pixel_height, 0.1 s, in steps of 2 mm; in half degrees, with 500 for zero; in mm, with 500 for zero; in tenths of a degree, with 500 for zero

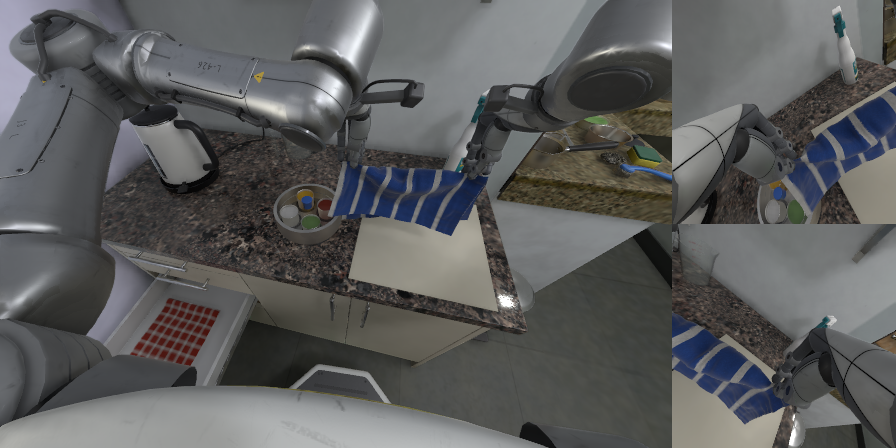R 260 264 352, 0 100 0, 17 0 99, 0, tips 17 40 134, 25 53 135, 6 52 136, -11 52 132. L 36 266 390, 0 100 0, -16 0 -99, 0, tips 17 -40 133, 26 -52 135, 7 -51 136, -11 -52 132. Base. Camera 1379, 0 77 63, 100 0 0

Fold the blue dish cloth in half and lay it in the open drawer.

R472168558t501514495i497491496m500495497 L353157557500500500501t501486496i498507497m499505497 B500500500
